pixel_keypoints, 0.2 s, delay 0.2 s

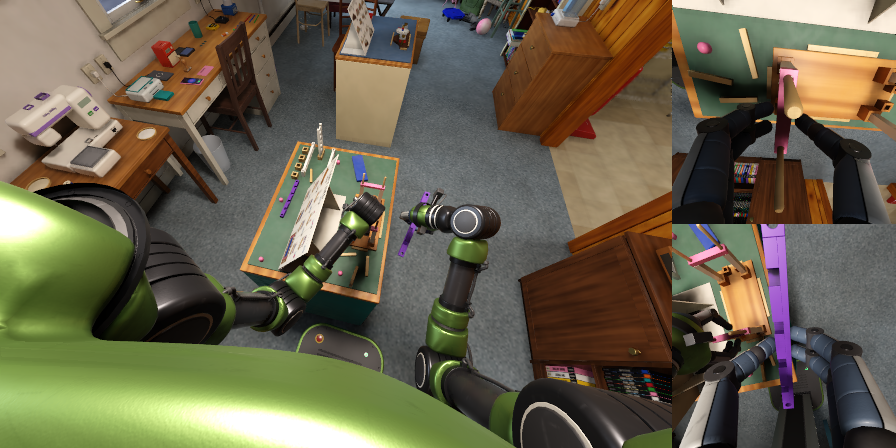R 243 -1 724, 7 13 99, 92 38 -12, 11, tips 0 -15 146, 12 13 147, -12 13 147. L 110 7 881, 3 49 87, 23 -85 47, 24, tips 0 21 145, 12 -20 146, -12 -20 146. Base. Camera 934, 0 -49 -87

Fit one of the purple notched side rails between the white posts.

R582473530569486523574490524t500510496i500493497m500491497 L530458420527478434526498425t500505500i500495500m500495500 B500500500
